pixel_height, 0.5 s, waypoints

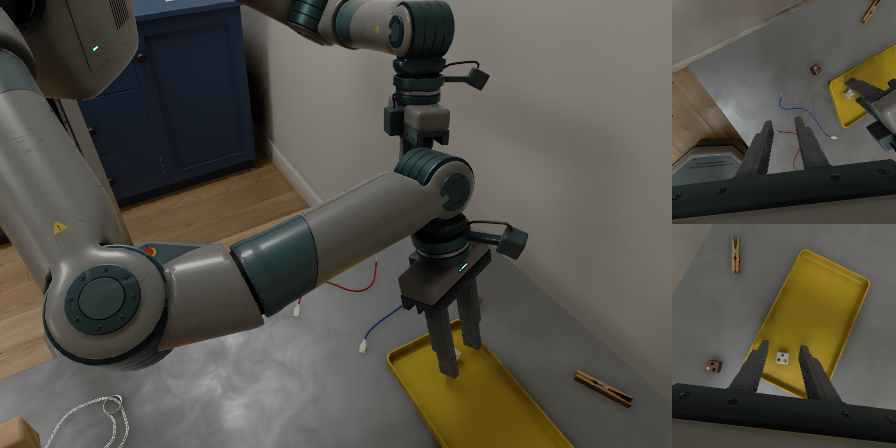R 191 551 322, 28 92 -27, -69 0 -72, 48. L 137 475 533, 6 95 -31, 18 -31 -93, 35. Camera 583, 3 70 72, 100 -4 0

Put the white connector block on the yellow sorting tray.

R473320109500500500500 L411206108
